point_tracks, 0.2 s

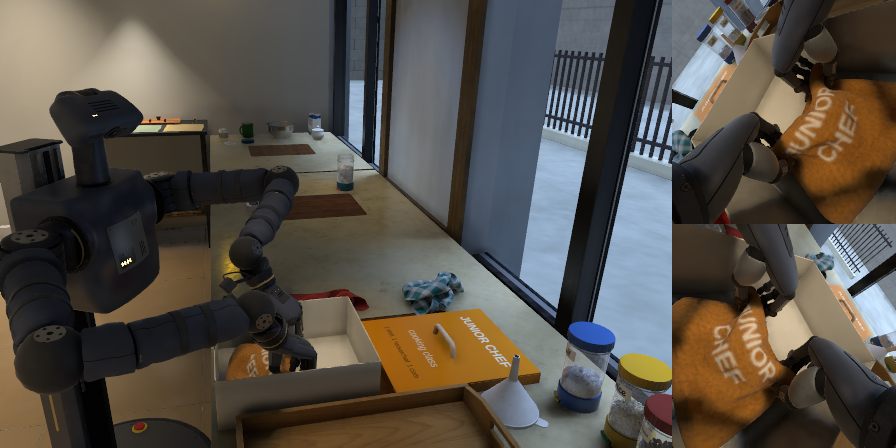R -98 319 1038, -8 96 28, 68 -15 72, 8, tips 17 33 124, 21 57 126, 4 54 126, -13 50 122, -28 50 109. L -127 271 1159, -11 92 38, -92 -24 30, 9, tips 16 -36 124, 21 -61 126, 4 -59 125, -12 -55 122, -27 -56 110. Base. Camera 707, 1 -94 -35
0: (289.7, 327.9, 1.004)
1: (280.9, 384.2, 1.028)
2: (291.3, 379.0, 1.048)
3: (0.017, 0.033, 0.124)
4: (0.021, 0.057, 0.126)
5: (0.004, 0.054, 0.126)
6: (-0.013, 0.050, 0.122)
7: (-0.028, 0.050, 0.109)
10: (282.2, 297.9, 1.113)
11: (272.6, 341.9, 1.164)
12: (284.2, 345.9, 1.155)
13: (0.016, -0.036, 0.124)
14: (0.021, -0.061, 0.126)
15: (0.004, -0.059, 0.125)
16: (-0.012, -0.055, 0.122)
17: (-0.027, -0.056, 0.110)
base: (0.000, 0.000, 0.000)

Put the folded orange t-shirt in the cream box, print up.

0: (289.8, 328.2, 1.005)
1: (282.4, 383.8, 1.031)
2: (290.1, 380.0, 1.046)
3: (0.016, 0.050, 0.118)
4: (0.020, 0.046, 0.121)
5: (0.004, 0.048, 0.123)
6: (-0.012, 0.049, 0.122)
10: (282.4, 298.7, 1.113)
11: (274.5, 343.2, 1.163)
12: (282.5, 345.9, 1.157)
13: (0.017, -0.052, 0.118)
14: (0.021, -0.050, 0.122)
15: (0.004, -0.054, 0.123)
16: (-0.012, -0.053, 0.121)
